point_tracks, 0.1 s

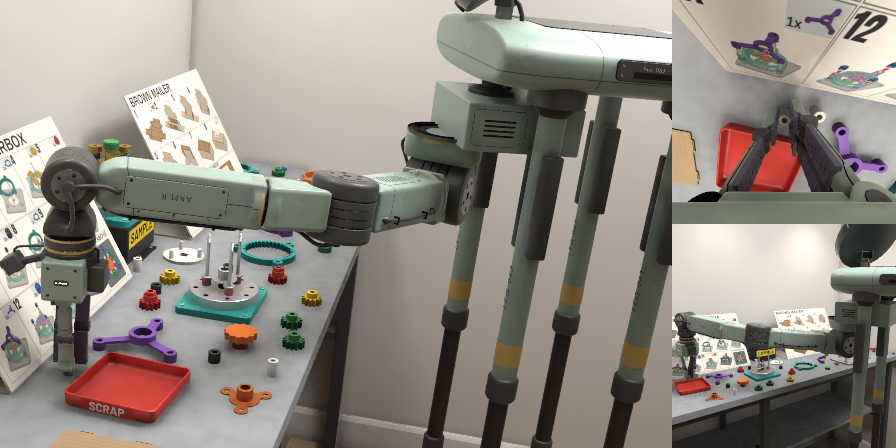R -358 175 1182, -11 94 31, -4 -32 95, 13. Base. Camera 600, 10 -94 -31
0: (68.8, 270.3, 1.145)
1: (64.5, 359.3, 1.166)
2: (70.6, 348.0, 1.198)
base: (0.000, 0.000, 0.000)

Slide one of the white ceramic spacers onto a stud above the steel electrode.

0: (69.0, 263.8, 1.142)
1: (64.9, 352.5, 1.165)
2: (70.3, 342.7, 1.193)
